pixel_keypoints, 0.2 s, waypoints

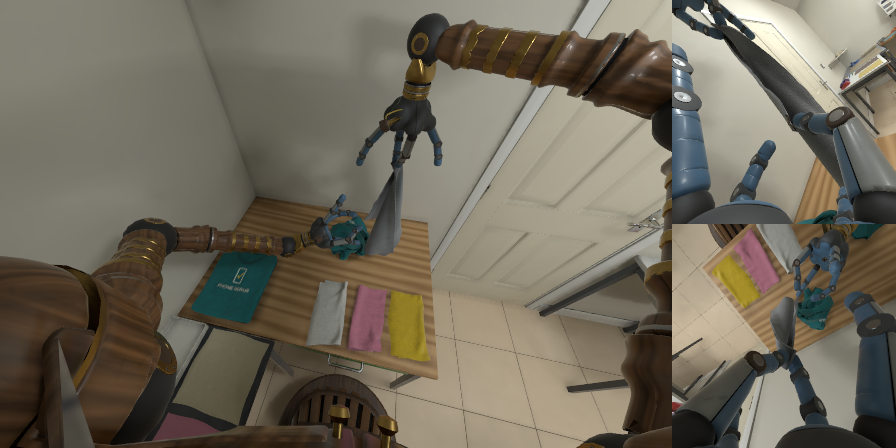R 187 -186 667, 0 66 76, 1 -76 66, 0, tips 0 -4 178, 115 0 177, 4 14 184, -116 0 177. L 74 -9 862, 94 -35 -3, 25 73 -63, 44, tips 0 32 179, 146 0 158, 0 -32 179, -146 0 158. Base. Head 11 49. Camera 1773, 0 -65 -76

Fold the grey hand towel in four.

R571345498562408499561403499t500512493i501500500m496472484r500500500 L491513476524505476517484485t500501500i500500500m500500500r500500500 B501500500
